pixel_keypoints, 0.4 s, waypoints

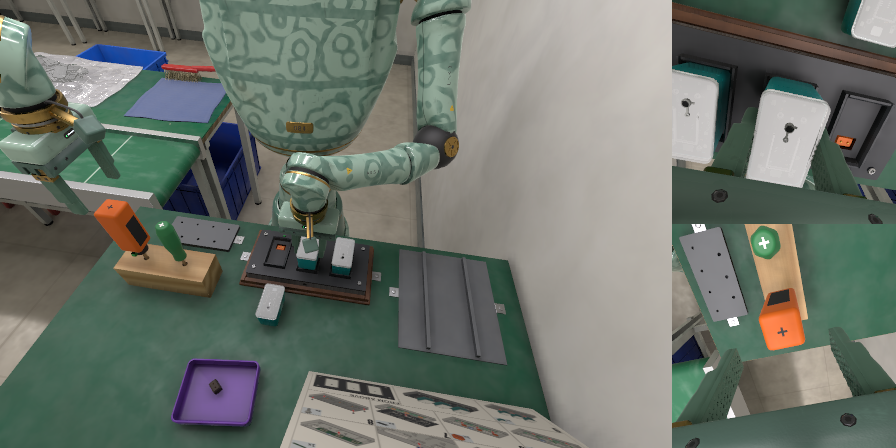R -394 -58 497, -6 65 76, -13 75 -65, 75. L -58 56 669, -6 64 77, -99 -15 5, 42. Base. Camera 636, 5 -64 -76

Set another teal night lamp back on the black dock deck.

R211347500 L472478513461529511485535512 B500500500
